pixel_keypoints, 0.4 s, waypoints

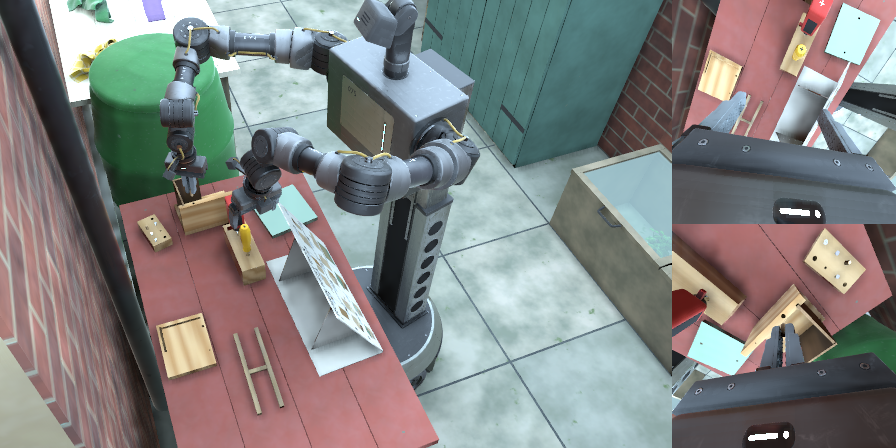R -432 -105 1913, -4 66 75, -99 -13 6, 6. L -206 -25 1601, -19 47 86, 81 -42 41, 101. Base. Camera 1576, 4 -66 -75

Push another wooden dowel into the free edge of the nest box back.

R349405503358449503353448503 L421446500437469500396499500 B500500500
